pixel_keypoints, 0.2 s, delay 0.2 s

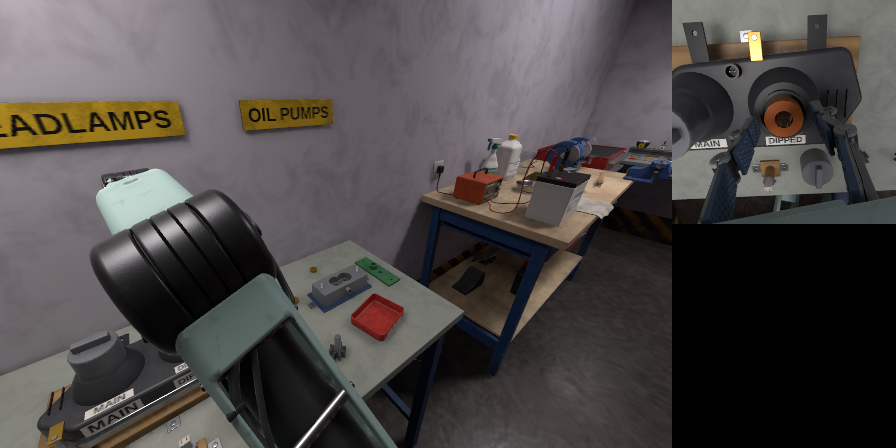R -341 194 565, 0 89 45, 65 -34 68, 66. Base. Camera 593, 0 -90 -44

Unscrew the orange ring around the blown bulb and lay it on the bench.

R326564499330641524353623477 B500500500
